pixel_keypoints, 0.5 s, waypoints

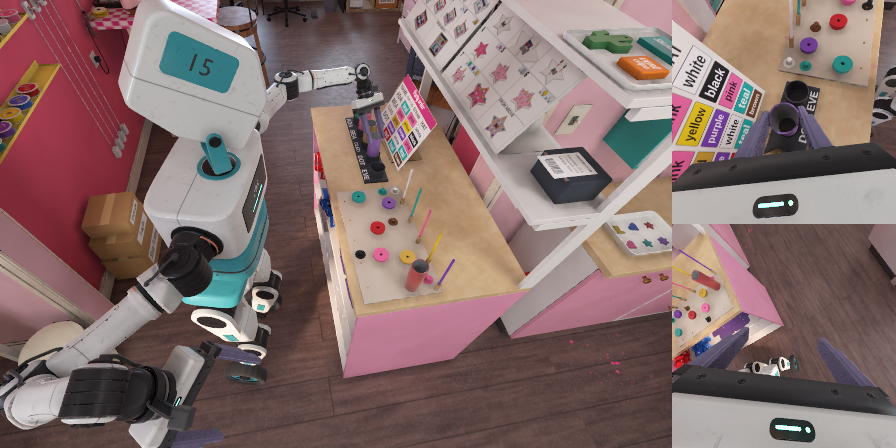R -186 314 615, 40 43 81, -42 87 -25, 128. L 166 -357 1397, 27 89 37, -84 41 -36, 52. Base. Camera 1878, 4 -60 -80

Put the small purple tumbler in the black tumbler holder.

R348753500 L532328502530377498548367505 B500500500
